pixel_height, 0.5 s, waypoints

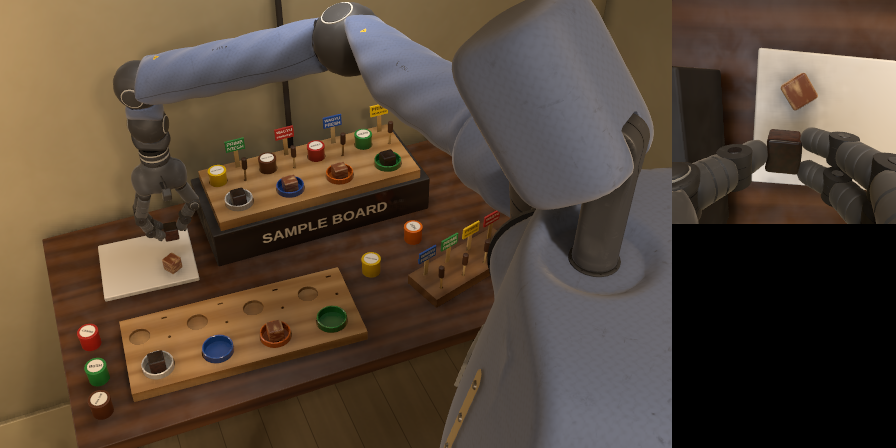R -399 1207 1370, -1 100 1, -95 -1 -31, 25, tips 0 -25 177, 15 23 179, -15 22 179. Base. Camera 1298, -2 66 75, 100 4 0

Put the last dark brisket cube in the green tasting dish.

R190229136500500500485t500505499i500498499m500497499 B500500500
